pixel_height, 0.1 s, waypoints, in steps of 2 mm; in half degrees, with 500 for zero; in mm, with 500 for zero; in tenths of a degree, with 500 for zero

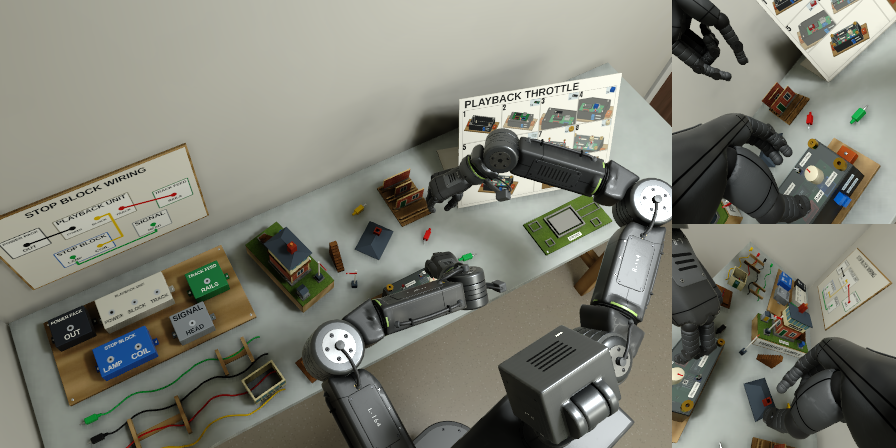R 251 1172 696, -1 100 0, -98 -1 -18, 9, tips 13 24 104, 13 55 105, 6 37 62, -8 34 55, -18 33 50. L 259 1249 561, 0 100 0, 21 0 -98, 41, tips 13 -13 104, 20 -66 105, 5 -67 105, -8 -34 55, -18 -33 50. Base. Camera 2256, 2 87 49, 100 -2 0

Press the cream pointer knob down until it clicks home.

R439207542501500500499t499500500i500500500m500500500r500500500l500500500 L444278509499500498504t500503500i500498500m500498500r500500500l500500500 B500500500
